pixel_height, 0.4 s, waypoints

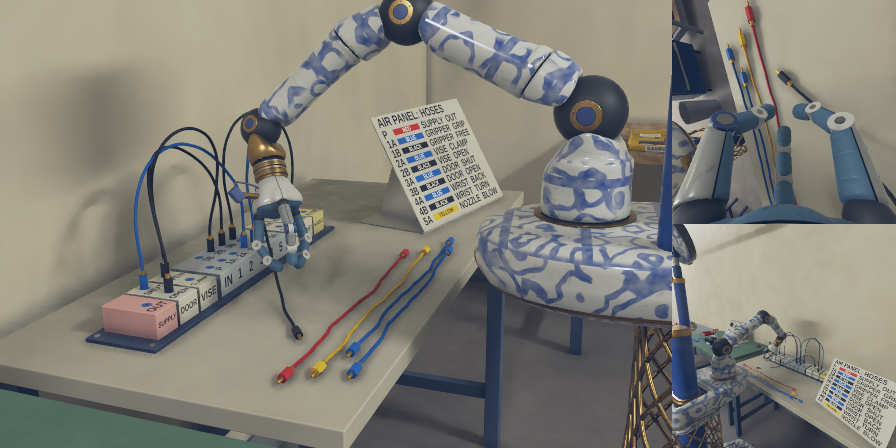R -93 422 1257, 20 83 -52, -26 56 79, 24, tips 0 -20 147, 17 10 147, -17 10 147. Base. Camera 530, -1 27 96, 100 3 0

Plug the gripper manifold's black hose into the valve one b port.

R290293054479509495499t500501500i500500500m499500500
